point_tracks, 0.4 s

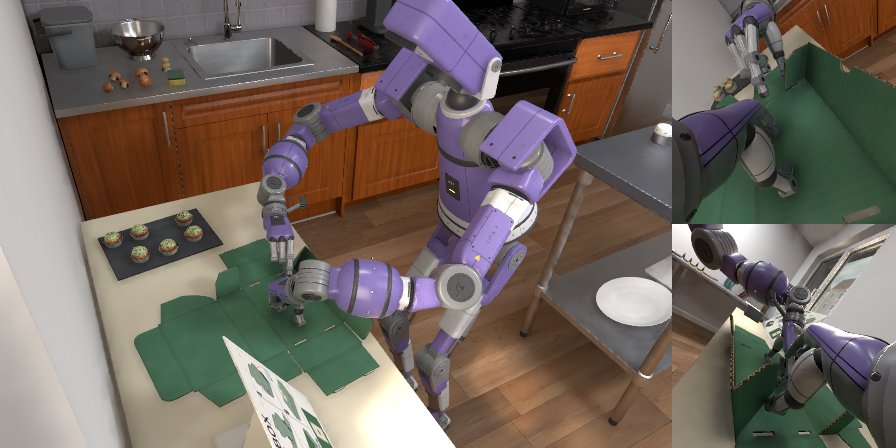R -119 111 1281, 7 100 5, 20 3 -98, 48, tips 16 4 124, 15 91 125, 6 44 74, -10 40 66. L -111 212 1243, -7 80 60, 62 50 -60, 29, tips 15 -16 107, 16 -77 108, 6 -43 74, -10 -41 66. Base. Camera 1772, 5 -80 -60
0: (282.4, 219.5, 1.275)
1: (284.8, 267.0, 1.314)
2: (287.7, 270.4, 1.247)
3: (0.016, 0.004, 0.124)
4: (0.015, 0.091, 0.125)
5: (0.006, 0.044, 0.074)
6: (-0.010, 0.040, 0.066)
10: (288.6, 275.1, 1.171)
11: (293.9, 318.9, 1.228)
12: (282.1, 306.4, 1.258)
13: (0.015, -0.016, 0.107)
14: (0.016, -0.077, 0.108)
15: (0.006, -0.043, 0.074)
16: (-0.010, -0.041, 0.066)
base: (0.000, 0.000, 0.000)

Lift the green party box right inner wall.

0: (272.7, 209.7, 1.305)
1: (274.5, 256.5, 1.345)
2: (275.6, 259.3, 1.277)
3: (0.016, 0.003, 0.124)
4: (0.015, 0.090, 0.125)
10: (289.2, 280.2, 1.180)
11: (295.3, 323.6, 1.237)
12: (283.3, 310.9, 1.267)
13: (0.013, -0.015, 0.108)
14: (0.015, -0.077, 0.109)
